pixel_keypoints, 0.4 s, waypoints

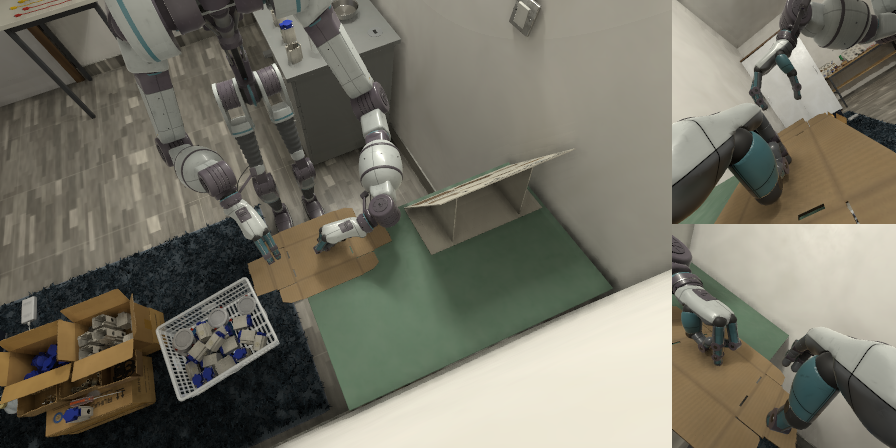R -211 68 1056, 24 64 73, 49 57 -66, 82, tips 22 7 153, 30 109 155, 6 109 154. L -47 85 1138, -43 60 68, 81 -8 58, 0, tips 30 -54 100, 26 -60 154, 8 -54 93. Base. Camera 1820, -9 -45 -89

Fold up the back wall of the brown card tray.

R416495499426515502439548496t500500500i500500500 L491512505480542505475543505t500500500i501504498m500500500 B500500500
